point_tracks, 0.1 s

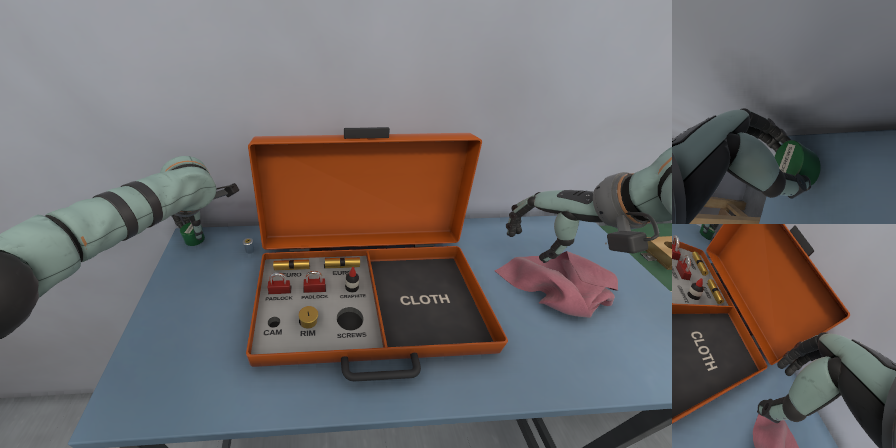R 293 27 475, -5 72 70, -43 -64 63, 44, tips 12 11 105, 18 67 105, 3 68 105. L -322 11 700, -5 74 67, 75 47 -46, 39, tips 13 -12 105, 18 -63 105, 3 -63 105. Base. Camera 492, 1 -77 -64
0: (575.0, 175.9, 0.391)
1: (546.8, 256.0, 0.455)
2: (512.2, 227.3, 0.495)
3: (0.012, 0.011, 0.105)
4: (0.018, 0.067, 0.105)
5: (0.003, 0.068, 0.105)
10: (174.6, 183.5, 0.620)
11: (197.5, 234.4, 0.687)
12: (183.3, 221.8, 0.714)
13: (0.013, -0.012, 0.105)
14: (0.018, -0.063, 0.105)
15: (0.003, -0.063, 0.105)
base: (0.000, 0.000, 0.000)

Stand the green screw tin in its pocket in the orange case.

0: (575.1, 175.9, 0.391)
1: (546.9, 256.1, 0.455)
2: (512.2, 227.2, 0.495)
4: (0.018, 0.068, 0.105)
10: (170.5, 174.0, 0.605)
11: (192.4, 225.3, 0.675)
12: (181.6, 216.0, 0.695)
13: (0.014, -0.025, 0.103)
14: (0.017, -0.055, 0.104)
15: (0.003, -0.056, 0.104)
